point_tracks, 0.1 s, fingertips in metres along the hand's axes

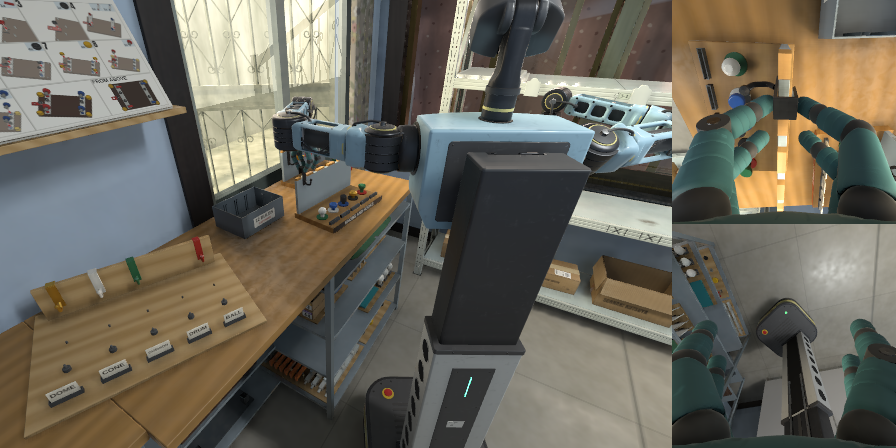R 644 -174 1073, -1 86 52, 72 36 -59, 112, tips 19 -66 131, 19 66 131, -19 66 131, -19 -66 131. L -118 -222 1265, 0 85 52, -81 -31 50, 15, tips 18 17 131, 19 -15 133, -19 -22 131, -19 22 131. Base. Camera 676, 0 -86 -52
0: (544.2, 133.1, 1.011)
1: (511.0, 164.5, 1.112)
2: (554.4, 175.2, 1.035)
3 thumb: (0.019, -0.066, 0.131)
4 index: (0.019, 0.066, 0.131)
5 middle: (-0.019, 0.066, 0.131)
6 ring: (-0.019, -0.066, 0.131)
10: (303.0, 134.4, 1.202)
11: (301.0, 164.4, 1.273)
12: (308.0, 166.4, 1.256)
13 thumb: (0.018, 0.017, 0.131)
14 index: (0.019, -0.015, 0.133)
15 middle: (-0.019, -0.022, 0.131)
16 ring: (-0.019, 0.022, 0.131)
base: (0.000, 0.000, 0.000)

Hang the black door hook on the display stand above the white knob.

0: (544.1, 133.0, 1.012)
1: (510.8, 164.5, 1.112)
2: (554.2, 175.2, 1.035)
10: (303.1, 139.4, 1.211)
11: (302.5, 169.4, 1.279)
12: (306.6, 170.6, 1.268)
13 thumb: (0.018, 0.012, 0.129)
14 index: (0.019, -0.007, 0.130)
15 middle: (-0.019, -0.023, 0.131)
16 ring: (-0.019, 0.023, 0.131)
